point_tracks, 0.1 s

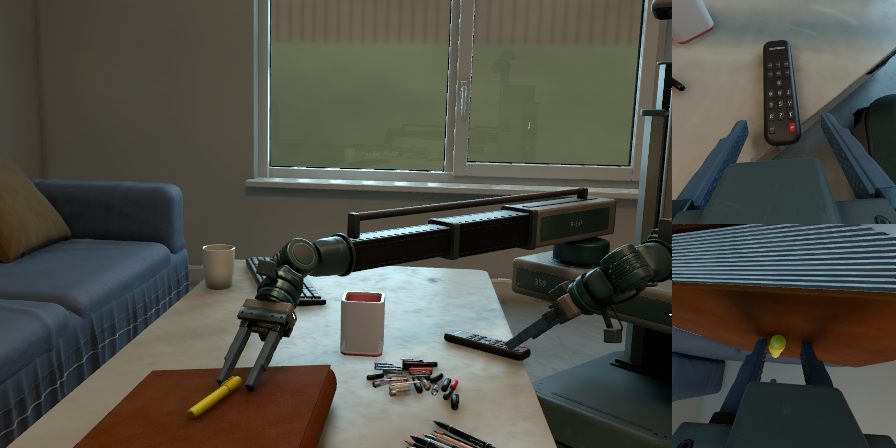R -144 229 1088, -31 69 -65, 93 8 -36, 36. L 352 212 1378, -56 57 59, 66 -12 74, 80. Camera 928, 2 -99 -17
0: (267.1, 315.5, 1.166)
1: (220.3, 375.6, 1.098)
2: (253.9, 381.4, 1.077)
10: (572.3, 304.0, 1.307)
11: (536.1, 330.8, 1.415)
12: (510.7, 343.1, 1.341)

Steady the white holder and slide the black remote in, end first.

0: (266.7, 315.9, 1.165)
1: (219.9, 376.3, 1.097)
2: (253.6, 382.1, 1.077)
10: (572.2, 304.2, 1.307)
11: (536.0, 330.9, 1.415)
12: (510.6, 343.3, 1.341)
